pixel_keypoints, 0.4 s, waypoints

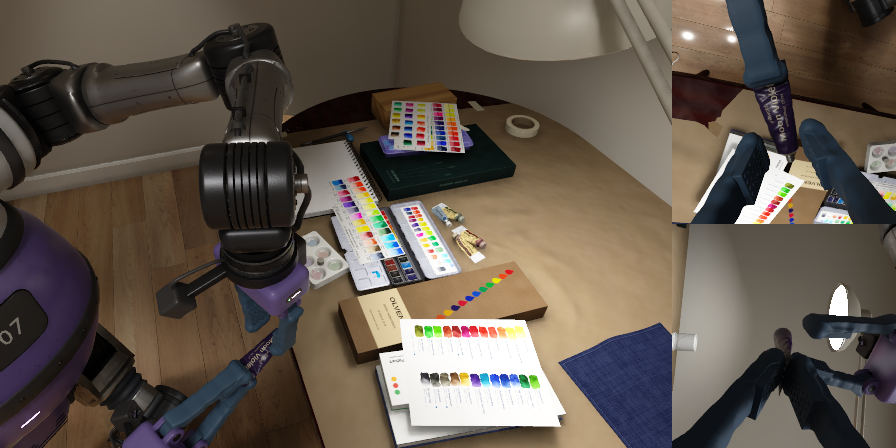R -106 168 551, 67 -66 33, -16 -56 -81, 2. L -72 113 547, -2 69 73, -73 -51 46, 25. Camera 726, 0 -74 -67

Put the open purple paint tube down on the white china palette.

R316858500405731497400724504 L424551503419636504448677500
